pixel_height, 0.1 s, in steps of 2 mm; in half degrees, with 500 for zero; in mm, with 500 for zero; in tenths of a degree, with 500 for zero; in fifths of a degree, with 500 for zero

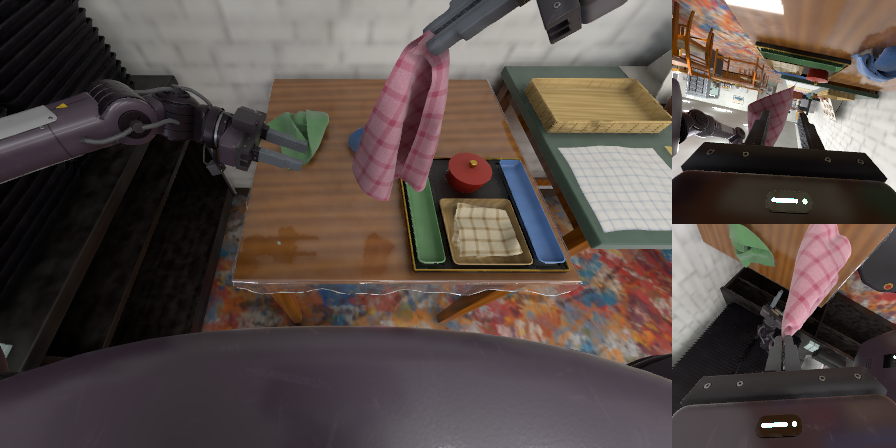R 103 135 293, -68 72 17, 28 47 -84, 2. L -69 356 349, 94 30 -14, 10 13 99, 40. Base. Head 0 60. Camera 1249, 0 87 50, 100 0 0

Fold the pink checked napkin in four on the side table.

R438033556511486496501 B500500500
